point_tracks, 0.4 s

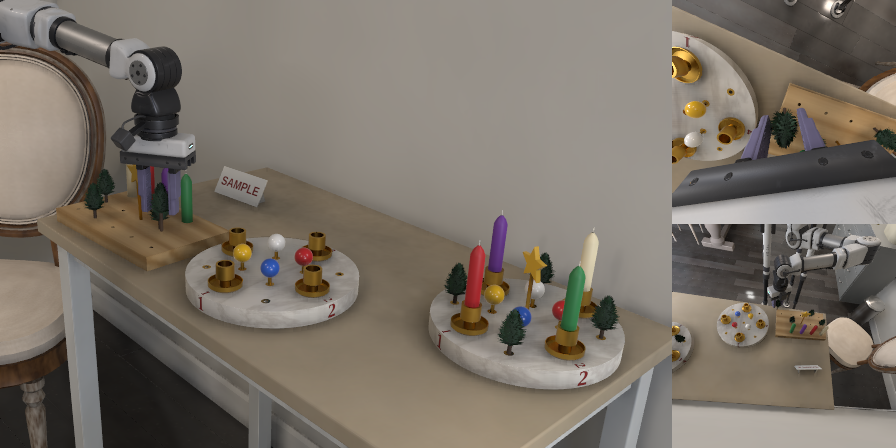R -290 -31 1293, -4 93 37, -98 -11 17, 36. Base. Camera 575, 5 -93 -37
0: (156.3, 133.6, 1.249)
1: (175.4, 206.1, 1.288)
2: (143.3, 202.3, 1.298)
base: (0.000, 0.000, 0.000)

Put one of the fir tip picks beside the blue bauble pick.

0: (198.2, 138.7, 1.179)
1: (206.4, 213.9, 1.221)
2: (193.9, 212.5, 1.225)
